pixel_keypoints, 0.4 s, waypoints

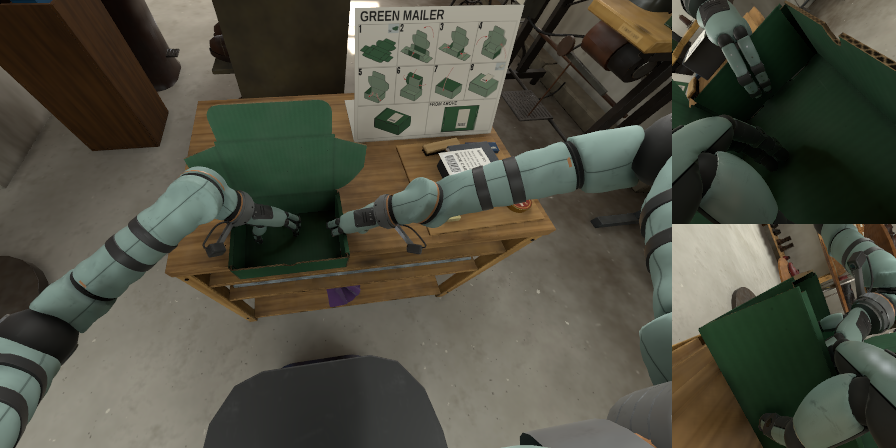R 13 14 578, -30 18 94, -95 6 -32, 5, tips 14 33 103, 18 49 104, 4 50 105. L -130 26 576, -4 48 88, -95 24 -18, 67, tips 13 1 104, 17 -79 105, 3 -79 105. Base. Head -8 46. Camera 535, 4 -49 -87

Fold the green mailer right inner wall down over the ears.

R528514517508509513500510516t499506498i499496498m500497499 L432477522423526514457514517t500500500i500499500m501506503 B500500500 E501500
